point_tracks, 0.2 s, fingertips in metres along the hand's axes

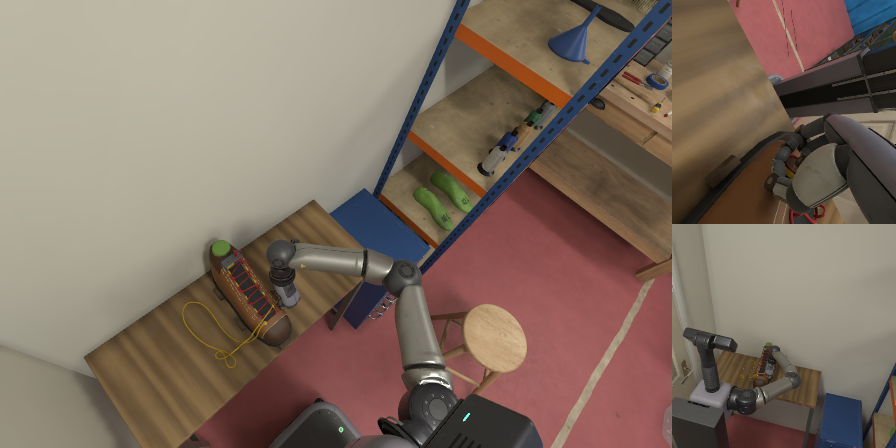R -155 208 991, -52 38 77, 62 79 2, 0, tips 15 32 91, 17 43 92, 6 37 55, -8 35 49. Base. Camera 1043, 17 -51 -84
0: (298.3, 287.1, 0.899)
1: (277.3, 294.8, 0.991)
2: (281.7, 300.4, 0.991)
3 thumb: (0.015, 0.032, 0.091)
4 index: (0.017, 0.043, 0.092)
5 middle: (0.006, 0.037, 0.055)
6 ring: (-0.008, 0.035, 0.049)
base: (0.000, 0.000, 0.000)

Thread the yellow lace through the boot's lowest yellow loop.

0: (301.7, 283.9, 0.909)
1: (280.8, 291.4, 1.001)
2: (285.2, 297.0, 1.002)
3 thumb: (0.016, 0.036, 0.089)
4 index: (0.017, 0.039, 0.089)
5 middle: (0.006, 0.038, 0.054)
6 ring: (-0.008, 0.036, 0.048)
